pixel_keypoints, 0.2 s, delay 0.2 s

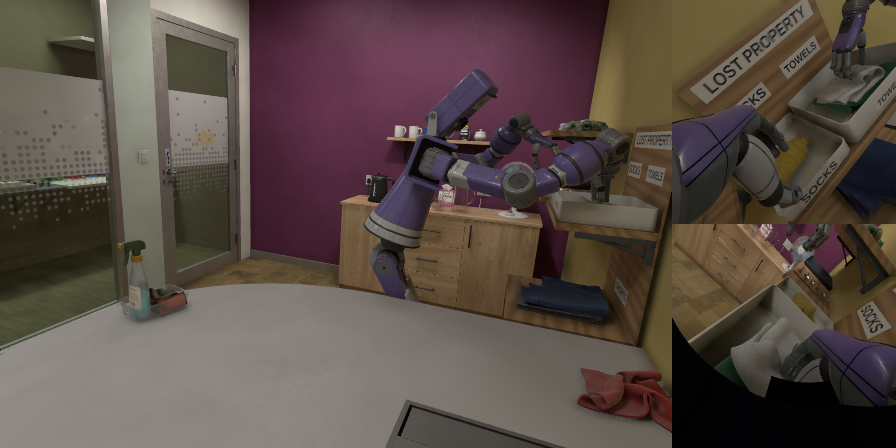R 865 -71 1338, 10 98 18, 39 -21 90, 53, tips 15 13 124, 21 81 126, 4 81 125, -13 81 122. L 867 -242 1675, 9 99 10, -71 0 71, 47, tips 15 -16 124, 21 -78 125, 4 -78 125, -12 -78 121. Base. Camera 617, 4 -97 -22

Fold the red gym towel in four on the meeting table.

R761412499763469493758464500t500494500i500506500m500506500r500506500 Lt500500500i500500500m500500500r500499500 B500500500
